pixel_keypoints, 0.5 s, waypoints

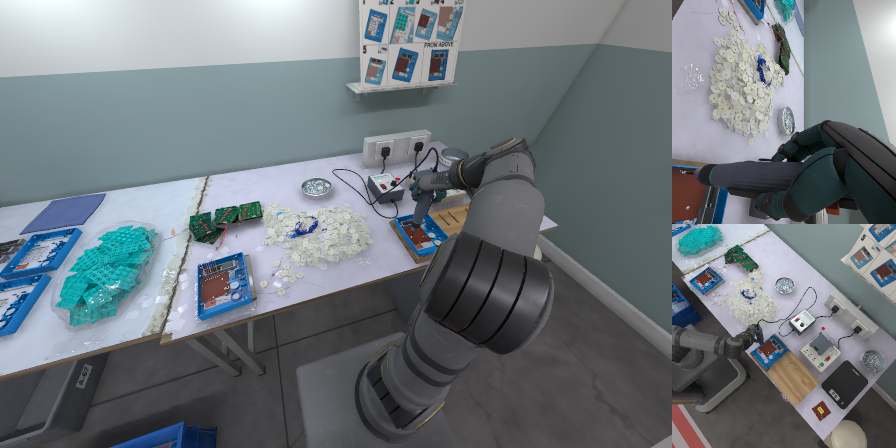R 239 -70 601, 16 33 93, -92 -29 26, 30, tips 13 15 105, 21 58 106, 5 58 105. Base. Head -17 45. Camera 573, 0 -71 -71

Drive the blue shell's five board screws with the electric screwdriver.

R599424500594463504580457497t501520496i499491497m500491496 B500500500
